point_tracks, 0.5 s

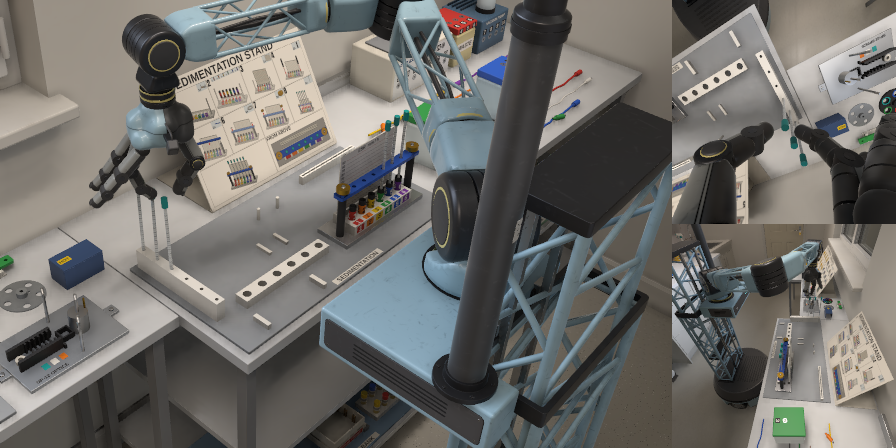R -310 -68 1585, -5 80 60, -94 16 -30, 27, tips 0 -26 176, 30 123 159, 0 24 178, -30 116 164. Camera 1952, 6 -79 -60
0: (159.2, 128.2, 1.512)
1: (176.6, 183.5, 1.592)
2: (150.5, 187.4, 1.577)
3: (0.000, -0.026, 0.176)
4: (0.030, 0.123, 0.159)
5: (0.000, 0.024, 0.178)
6: (-0.030, 0.116, 0.164)

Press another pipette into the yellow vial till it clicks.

0: (158.1, 136.6, 1.525)
1: (171.9, 191.6, 1.602)
2: (153.0, 194.4, 1.592)
3: (0.000, -0.020, 0.176)
4: (0.030, 0.126, 0.156)
5: (0.000, 0.017, 0.178)
6: (-0.030, 0.125, 0.157)
